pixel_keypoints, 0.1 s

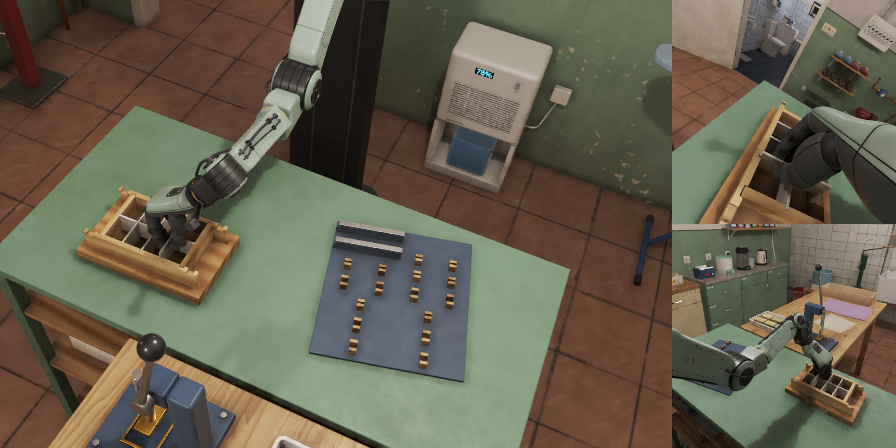R -364 38 1542, -13 71 69, -90 -37 22, 0, tips 19 46 149, 31 63 150, 8 65 150, -13 51 67. Base. Camera 1333, 7 -63 -77

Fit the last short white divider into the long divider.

R332469506338532506330527506t501511497i498493497m499495498r500500500 B500500500
